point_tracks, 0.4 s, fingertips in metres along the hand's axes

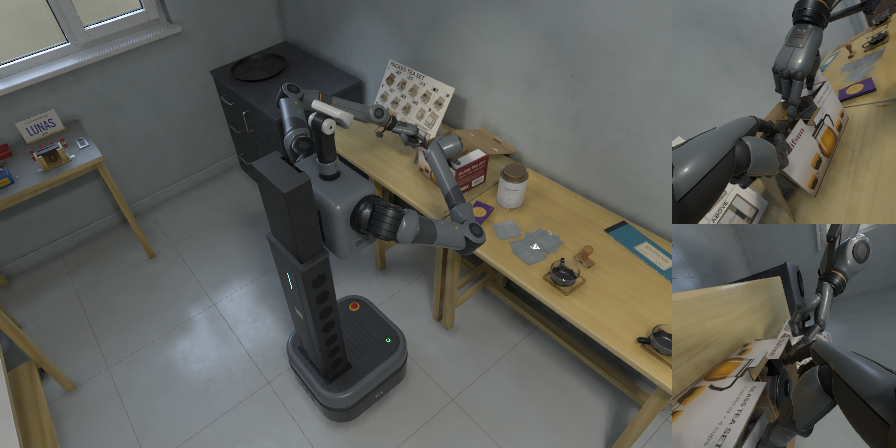R 435 -273 1873, 55 23 80, -60 -57 57, 72, tips 16 -13 122, 29 106 123, 6 44 75, -13 40 67. L 320 -313 1963, 34 69 64, -94 21 28, 0, tips 35 -77 95, 30 -110 121, 6 -40 65, -13 -37 59. Base. Camera 2055, -11 -71 -69
0: (433.6, 142.8, 1.776)
1: (453.7, 159.6, 1.847)
2: (436.7, 148.4, 1.899)
3 thumb: (0.016, -0.013, 0.122)
4 index: (0.029, 0.106, 0.123)
5 middle: (0.006, 0.044, 0.075)
6 ring: (-0.013, 0.040, 0.067)
10: (405.1, 123.6, 1.887)
11: (409.9, 148.1, 1.966)
12: (414.7, 146.8, 1.960)
13 thumb: (0.035, -0.077, 0.095)
14 index: (0.030, -0.110, 0.121)
15 middle: (0.006, -0.040, 0.065)
16 ring: (-0.013, -0.037, 0.059)
base: (0.000, 0.000, 0.000)

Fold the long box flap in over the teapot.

0: (435.3, 140.5, 1.754)
1: (455.3, 156.8, 1.827)
2: (439.0, 144.5, 1.875)
3 thumb: (0.018, -0.011, 0.123)
5 middle: (0.006, 0.043, 0.075)
6 ring: (-0.013, 0.040, 0.066)
10: (408.8, 119.7, 1.875)
11: (408.9, 145.0, 1.958)
12: (413.8, 144.2, 1.955)
14 index: (0.029, -0.110, 0.120)
15 middle: (0.006, -0.040, 0.064)
